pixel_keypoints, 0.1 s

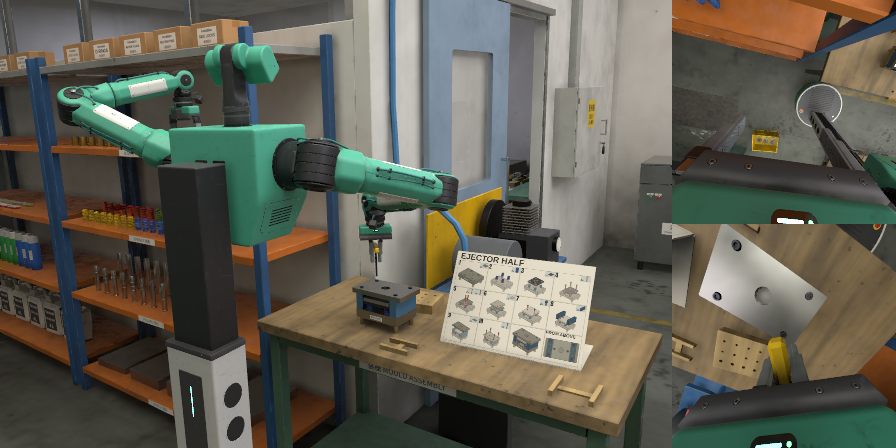R 141 122 2018, 4 98 22, -100 4 -2, 15. L -531 -296 2042, 4 98 21, 82 9 -57, 110. Base. Camera 773, -4 -98 -22

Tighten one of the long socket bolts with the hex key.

R538503501542553501536553501 L348324500363375500339375500 B500500500
